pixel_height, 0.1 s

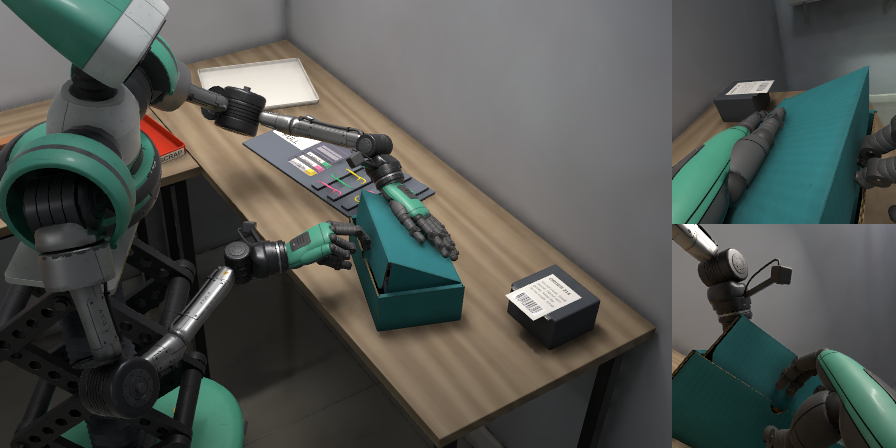R 38 1032 1263, 80 57 18, 56 -82 10, 42, tips 15 18 124, 24 74 125, 6 75 125, -10 40 66, -22 39 59. L 130 1061 1298, -15 87 -47, -84 14 52, 30, tips 56 -103 75, 27 -144 96, 5 -153 102, -18 -145 97, -40 -122 85. Base. Camera 1120, 0 61 80, 100 0 0

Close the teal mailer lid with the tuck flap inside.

R351256081499500501501t500500500i500502500m501501500r500500500l500500500 L401259043505500485496t500500500i498503503m500502503r500500500l500500501 B500500500
